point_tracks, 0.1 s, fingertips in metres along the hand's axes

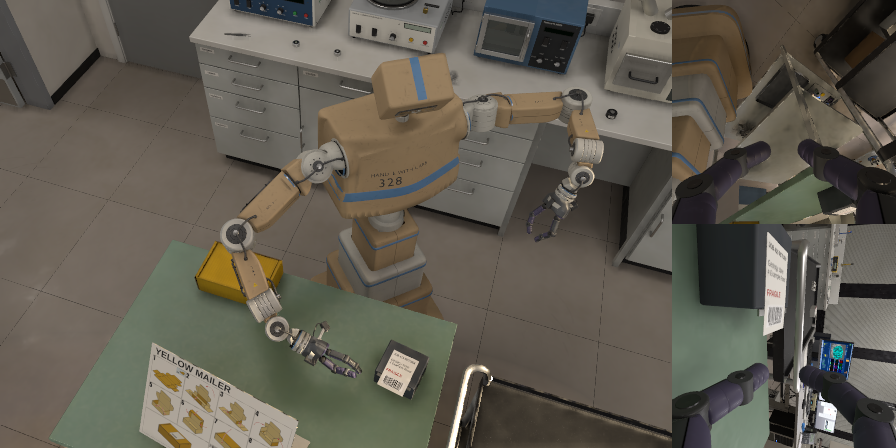R 48 394 1617, 87 50 3, 30 -47 -83, 24, tips 0 -20 146, 0 20 147. L 622 31 1901, -42 76 49, 39 64 -66, 21, tips 0 19 146, 0 -18 146. Base. Camera 2506, 1 -61 -79
0: (313.9, 348.7, 1.614)
1: (350.4, 372.9, 1.635)
2: (355.7, 368.5, 1.599)
3 thumb: (0.000, -0.020, 0.146)
4 index: (0.000, 0.020, 0.147)
10: (556.4, 203.0, 1.842)
11: (537.4, 237.1, 1.887)
12: (529.4, 228.5, 1.915)
13 thumb: (0.000, 0.019, 0.146)
14 index: (0.000, -0.018, 0.146)
base: (0.000, 0.000, 0.000)

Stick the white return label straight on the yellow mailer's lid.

0: (313.1, 348.7, 1.614)
1: (349.6, 372.9, 1.636)
2: (354.9, 368.5, 1.599)
3 thumb: (0.000, -0.021, 0.146)
10: (555.8, 202.8, 1.842)
11: (536.8, 236.9, 1.887)
12: (528.8, 228.4, 1.914)
13 thumb: (0.000, 0.020, 0.146)
14 index: (0.000, -0.019, 0.146)
base: (0.006, 0.009, 0.021)
